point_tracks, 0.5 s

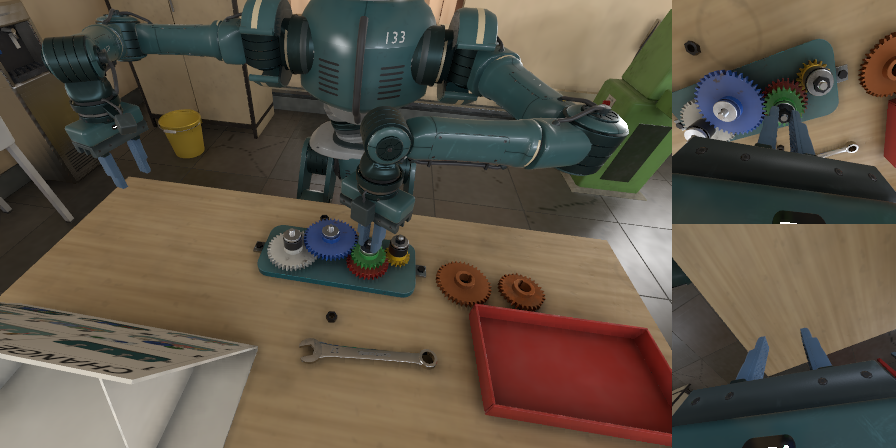R -398 -98 635, -3 71 70, -40 63 -66, 46. L 61 31 581, -2 72 70, 75 47 -46, 16. Base. Camera 502, 3 -72 -69
0: (102.0, 114.5, 0.551)
1: (144.4, 164.1, 0.657)
2: (116.8, 182.0, 0.613)
10: (376.7, 187.1, 0.498)
11: (377.2, 245.5, 0.573)
12: (361.0, 235.5, 0.589)
base: (0.000, 0.000, 0.000)

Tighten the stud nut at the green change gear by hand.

0: (101.9, 114.2, 0.551)
1: (144.4, 163.9, 0.657)
2: (116.8, 181.9, 0.613)
10: (376.6, 187.0, 0.498)
11: (374.8, 250.7, 0.564)
12: (363.6, 230.6, 0.598)
